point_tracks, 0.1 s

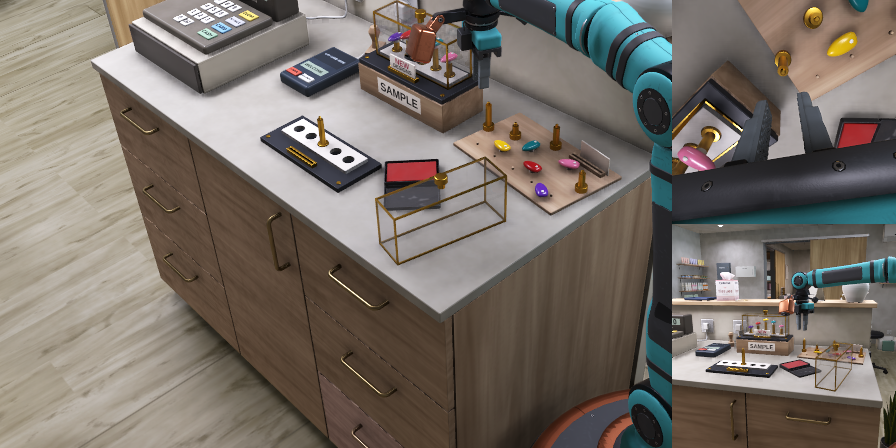R 294 -296 1867, 9 78 62, 19 60 -78, 26. Base. Camera 1971, -10 -77 -63
0: (480.2, 23.3, 1.792)
1: (476.4, 71.8, 1.885)
2: (483.6, 82.7, 1.849)
base: (0.000, 0.000, 0.000)

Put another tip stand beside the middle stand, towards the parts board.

0: (488.3, 35.7, 1.809)
1: (484.5, 83.0, 1.902)
2: (491.7, 94.1, 1.866)
